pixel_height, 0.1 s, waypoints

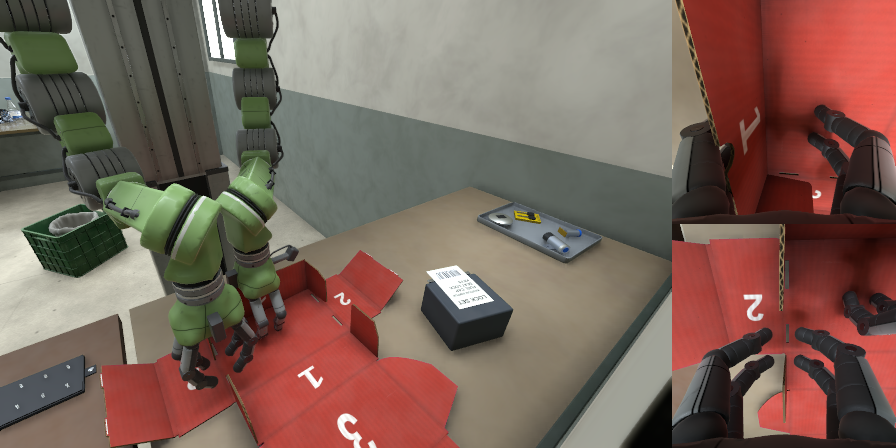R -176 433 311, 0 100 0, 79 0 61, 24, tips 19 -20 147, 18 20 146, -18 20 146, -18 -20 147. L -148 469 445, -4 100 5, 61 7 -79, 68, tips 18 41 146, 18 -43 147, -18 -43 147, -18 38 145. Base. Camera 488, 0 50 87, 100 -1 0

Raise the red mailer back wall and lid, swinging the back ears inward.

R236397061500499500501i500500500m500501500r500500499 L260318003505500503505t500506503i500499500m500501500r500519503 B500500500
